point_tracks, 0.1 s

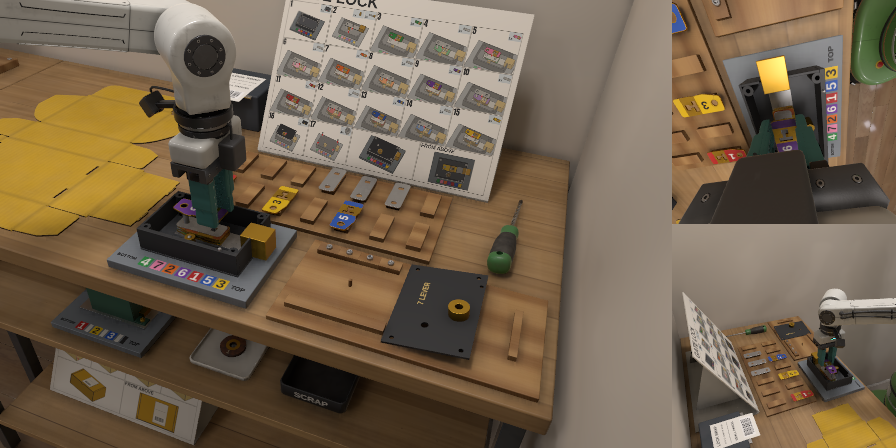R -163 -20 762, -3 80 60, -35 55 -76, 31. Base. Camera 1368, 4 -80 -60
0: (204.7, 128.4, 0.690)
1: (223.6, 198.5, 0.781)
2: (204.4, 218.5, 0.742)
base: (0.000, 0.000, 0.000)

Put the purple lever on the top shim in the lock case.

0: (204.2, 135.3, 0.695)
1: (218.0, 210.3, 0.774)
2: (210.5, 218.2, 0.759)
